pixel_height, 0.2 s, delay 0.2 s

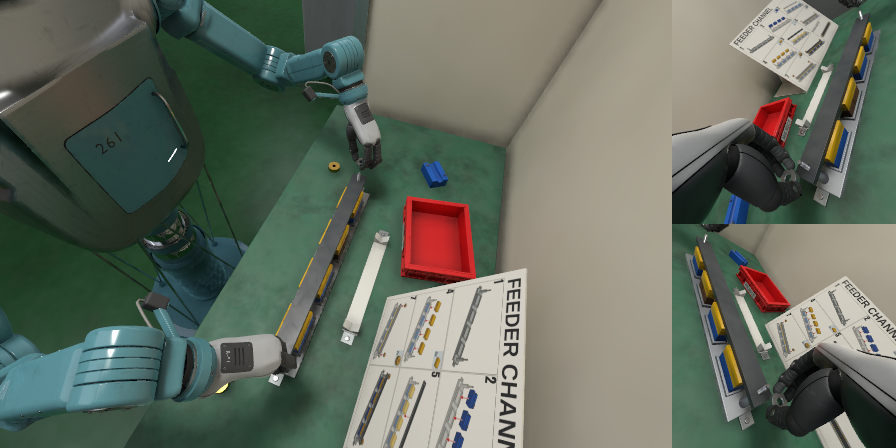R -99 519 82, 0 100 0, 98 0 19, 15, tips 16 32 124, 22 62 125, 4 63 125. L 72 520 533, 0 100 0, -60 0 80, 16, tips 15 -32 124, 21 -62 125, 4 -64 125. Base. Camera 634, 2 83 56, 100 -3 0

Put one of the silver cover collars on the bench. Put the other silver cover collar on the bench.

R246393084500530500485t501512496i499492498m500496498 L360155084500469500485t500492498i500505499m500503499 B500500500
